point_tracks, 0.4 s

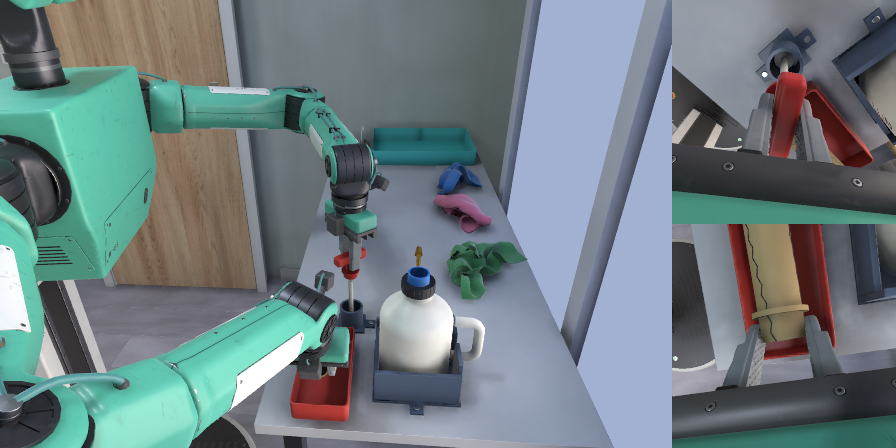R -30 240 789, 6 58 81, 100 2 -9, 36. L 29 74 950, 2 88 47, 56 38 -73, 19. Base. Camera 685, -3 -88 -48
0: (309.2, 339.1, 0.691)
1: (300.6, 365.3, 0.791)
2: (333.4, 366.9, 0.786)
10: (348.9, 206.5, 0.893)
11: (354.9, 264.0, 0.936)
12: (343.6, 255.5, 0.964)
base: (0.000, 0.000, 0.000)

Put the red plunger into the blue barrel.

0: (309.1, 339.2, 0.691)
1: (304.2, 365.5, 0.790)
2: (329.7, 366.7, 0.787)
10: (349.0, 198.7, 0.886)
11: (353.6, 255.9, 0.932)
12: (345.3, 249.8, 0.953)
